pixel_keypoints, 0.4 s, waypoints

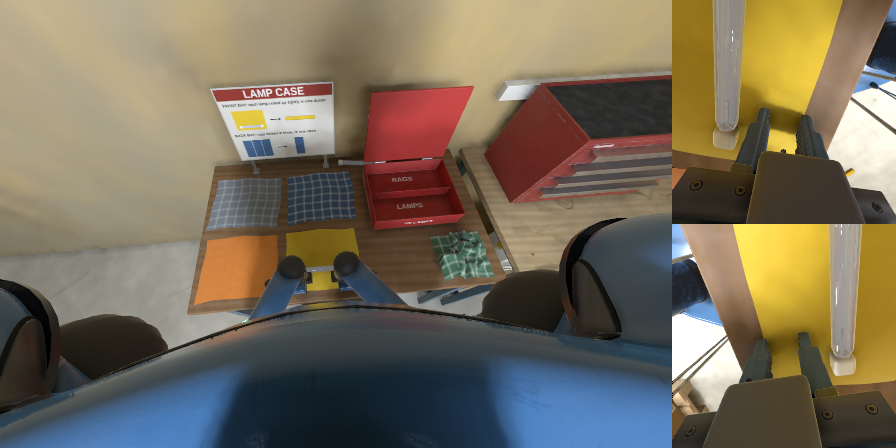R 29 217 839, -1 46 89, -10 -89 45, 31. L -125 228 834, 0 46 89, 10 89 -45, 31. Base. Head -6 63. Camera 859, 0 -46 -89

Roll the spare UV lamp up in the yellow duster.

R508572501507593504506577498 L461578503466597506465582499 B500500500
